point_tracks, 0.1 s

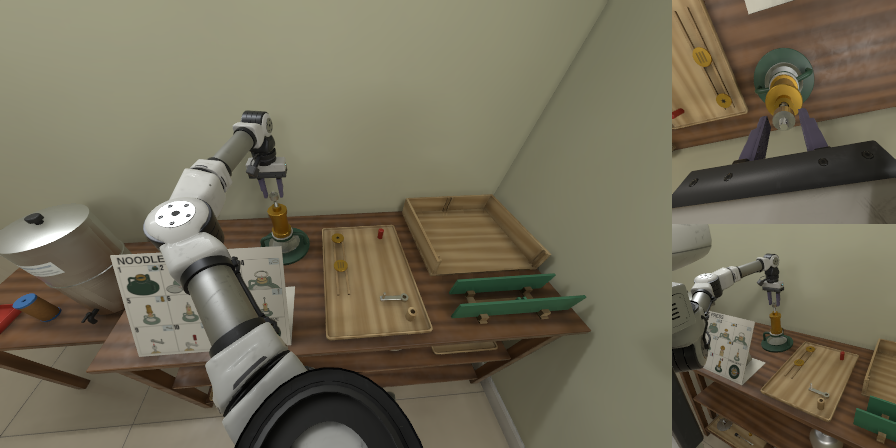R -209 -102 748, 0 73 69, -100 5 -5, 40. Base. Camera 703, 0 -73 -69
0: (264.7, 159.5, 0.666)
1: (281.6, 192.2, 0.750)
2: (263.3, 193.0, 0.747)
base: (0.000, 0.000, 0.000)

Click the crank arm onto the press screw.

0: (263.0, 146.7, 0.636)
1: (280.8, 182.2, 0.720)
2: (261.8, 183.0, 0.717)
